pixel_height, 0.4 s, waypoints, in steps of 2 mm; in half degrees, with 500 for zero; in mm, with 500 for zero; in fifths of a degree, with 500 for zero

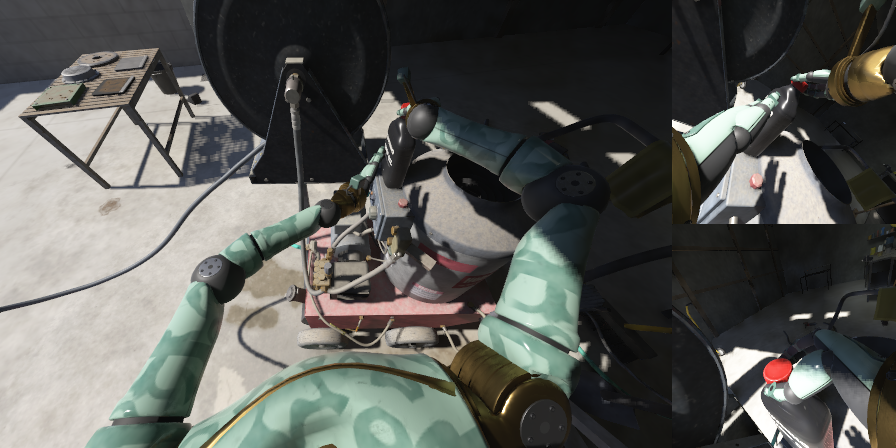R 177 285 539, -33 50 80, 92 0 38, 33, tips 11 16 104, 16 61 105, 3 63 105. L 144 352 385, 99 7 11, 12 -8 -99, 24, tips 47 -87 62, 22 -120 81, 3 -129 86. Head -14 54. Camera 1340, 0 82 58, 100 0 0

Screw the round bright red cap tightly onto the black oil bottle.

R408109527499500500509t499495500i498505500m500506500 L399174494500500500500t501500500i500500500m500501501
